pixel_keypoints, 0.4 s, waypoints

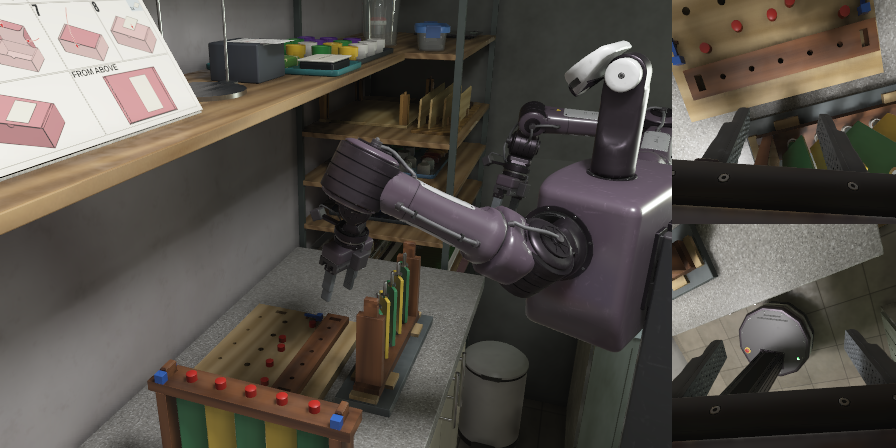R 438 -9 1636, -24 95 19, 59 -1 81, 110. L 4 137 1300, -19 85 49, 65 -27 71, 62. Base. Camera 828, 0 -93 -37

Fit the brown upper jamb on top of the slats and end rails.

R675429500653494500671493500 L491543518505603513465615531 B500500500
